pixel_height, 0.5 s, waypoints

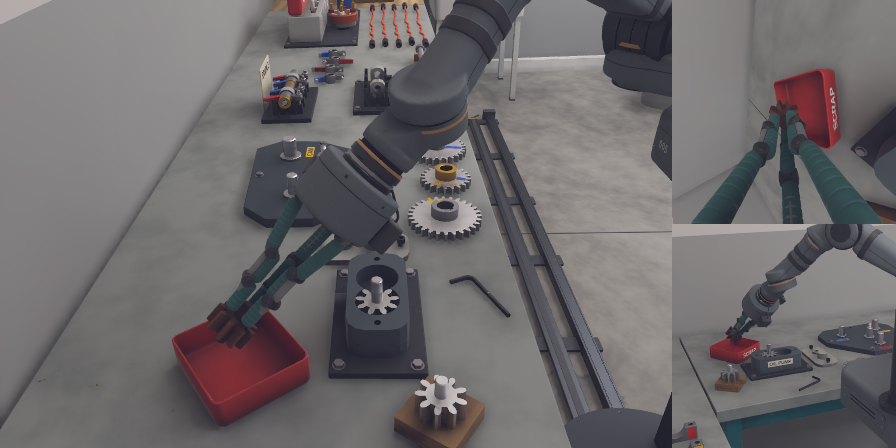R -122 426 506, -69 68 -23, 26 54 80, 13. Camera 520, -3 54 84, 100 5 0

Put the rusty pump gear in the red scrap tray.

R251332053501500498487
